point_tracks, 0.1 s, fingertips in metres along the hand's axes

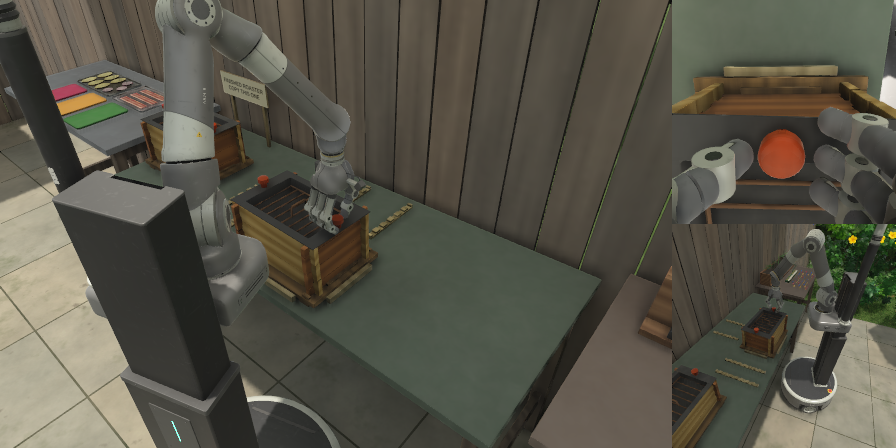R -1 -19 1336, 4 80 60, -72 44 -54, 46, tips 0 -36 175, 30 33 178, 0 33 178, -30 33 178. Base. Camera 1016, -4 -80 -59
0: (332.7, 178.5, 1.264)
1: (343.1, 210.9, 1.354)
2: (325.9, 221.3, 1.318)
3 thumb: (0.000, -0.036, 0.175)
4 index: (0.030, 0.033, 0.178)
5 middle: (0.000, 0.033, 0.178)
6 ring: (-0.030, 0.033, 0.178)
base: (0.000, 0.000, 0.000)

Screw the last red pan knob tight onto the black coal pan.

0: (333.2, 178.6, 1.262)
1: (344.6, 211.6, 1.349)
2: (325.4, 220.7, 1.319)
5 middle: (0.000, 0.034, 0.178)
